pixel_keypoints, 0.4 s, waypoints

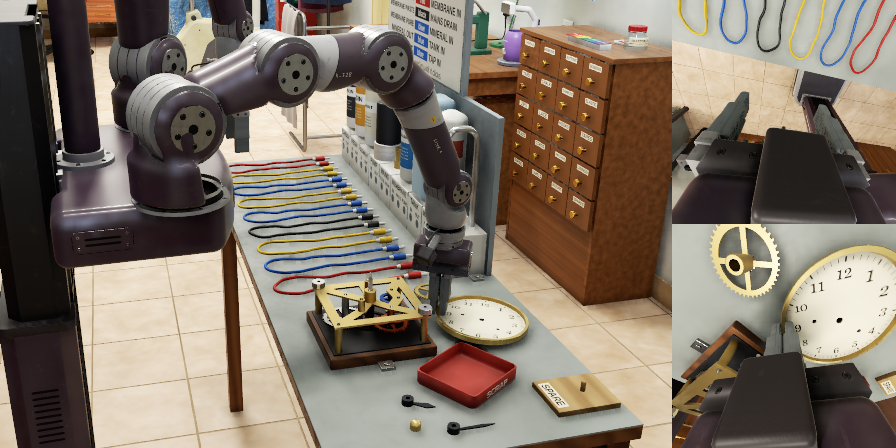R 180 143 1455, -2 92 38, 96 12 -24, 6. L -199 -171 1670, -1 93 37, 29 36 -89, 94. Base. Camera 711, 1 -93 -38

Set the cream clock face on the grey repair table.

R604538504595629504605632504 L399284500 B500500500
